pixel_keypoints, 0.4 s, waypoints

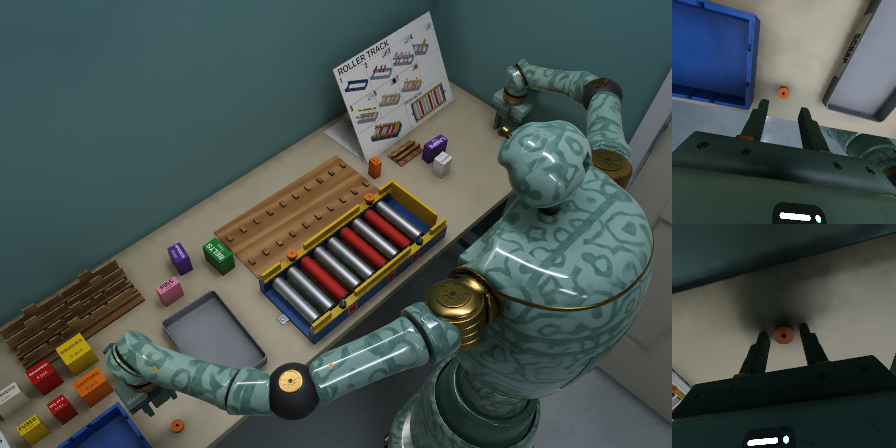R 529 -299 1851, -2 62 79, 68 58 -44, 42. L -354 359 1184, -1 61 79, 74 -53 42, 42. Base. Camera 2134, 1 -62 -79

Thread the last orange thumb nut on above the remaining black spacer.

R675315502657352502673367502 L310727500 B500500500
